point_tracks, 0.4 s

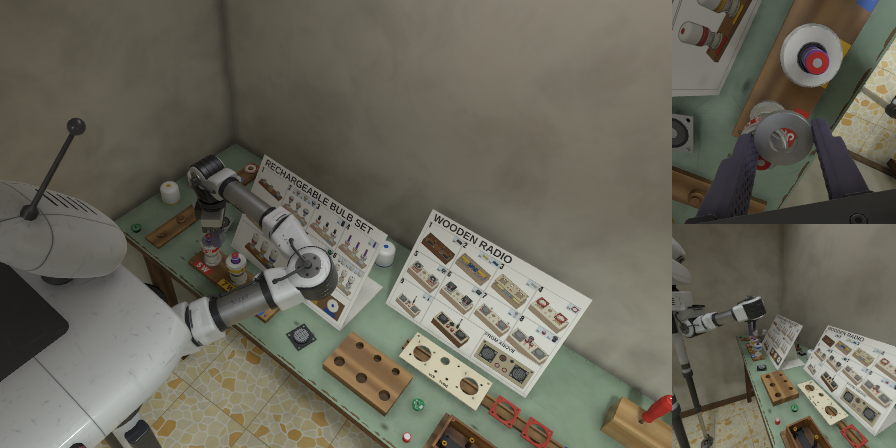R -307 30 1346, -7 67 74, 3 75 -67, 42. Base. Camera 1199, 7 -67 -74
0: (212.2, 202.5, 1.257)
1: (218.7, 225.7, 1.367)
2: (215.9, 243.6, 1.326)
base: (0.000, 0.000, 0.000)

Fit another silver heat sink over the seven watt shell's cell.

0: (220.1, 210.6, 1.241)
1: (225.7, 235.1, 1.347)
2: (223.5, 250.4, 1.313)
